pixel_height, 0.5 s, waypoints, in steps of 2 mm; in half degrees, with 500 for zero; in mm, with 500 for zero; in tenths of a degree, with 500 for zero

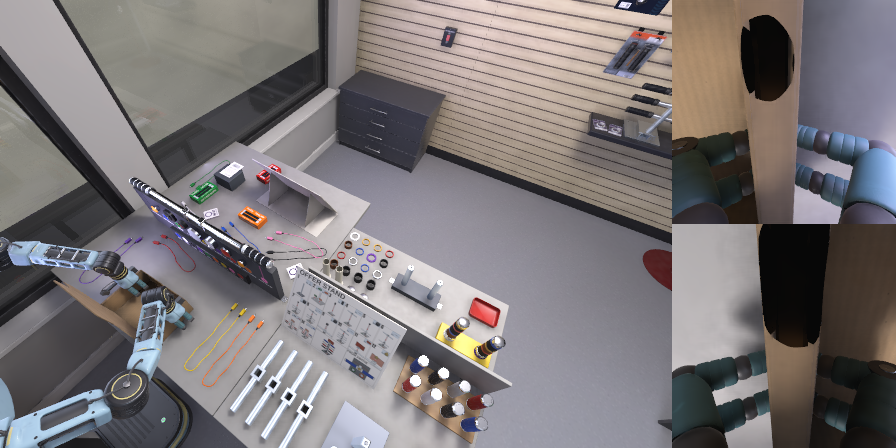R -587 1145 392, 0 100 0, -86 0 50, 7, tips 19 -11 106, 19 12 107, -19 13 108, -19 -10 105. L -816 1144 523, 0 100 0, -86 1 50, 6, tips 19 9 107, 19 -13 107, -19 -13 106, -19 9 107. Base. Camera 1930, 2 79 62, 100 -3 0

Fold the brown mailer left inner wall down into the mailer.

R177315414499500500526t500485504i500514503m500514503r500482505 L134285411500500500529t500517503i500485505m500485505r500519504 B500500500
